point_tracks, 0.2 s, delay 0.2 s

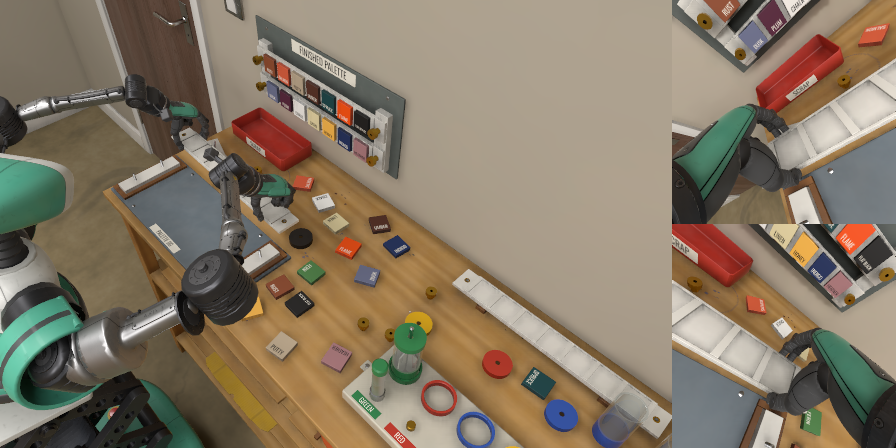R -154 -36 1324, 0 68 73, 74 -50 46, 55, tips 15 13 125, 23 82 125, 6 82 125, -10 43 56, -22 42 51. L -397 -232 1508, 0 68 73, -74 50 -46, 55, tips 15 -12 124, 24 -82 125, 7 -82 125, -10 -43 56, -22 -42 51. Base. Camera 1042, -1 -68 -73
0: (266.6, 171.2, 1.236)
1: (258.9, 215.9, 1.307)
2: (283.2, 201.0, 1.341)
3: (0.015, 0.013, 0.125)
4: (0.023, 0.082, 0.125)
5: (0.006, 0.082, 0.125)
6: (-0.010, 0.043, 0.056)
7: (-0.022, 0.042, 0.051)
10: (181.9, 102.1, 1.421)
11: (179.2, 144.7, 1.491)
12: (202.4, 133.2, 1.525)
13: (0.015, -0.012, 0.124)
14: (0.024, -0.082, 0.125)
15: (0.007, -0.082, 0.125)
16: (-0.010, -0.043, 0.056)
17: (-0.022, -0.042, 0.051)
base: (0.000, 0.000, 0.000)

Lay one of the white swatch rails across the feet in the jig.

0: (255.5, 183.7, 1.233)
1: (251.0, 226.2, 1.307)
2: (270.7, 213.9, 1.334)
3: (0.014, 0.036, 0.121)
4: (0.022, 0.070, 0.124)
5: (0.006, 0.071, 0.122)
7: (-0.021, 0.041, 0.051)
10: (171.9, 112.7, 1.418)
11: (172.1, 153.7, 1.492)
12: (190.8, 144.3, 1.519)
13: (0.016, -0.033, 0.121)
14: (0.023, -0.071, 0.124)
15: (0.006, -0.071, 0.123)
16: (-0.011, -0.043, 0.055)
17: (-0.021, -0.041, 0.051)
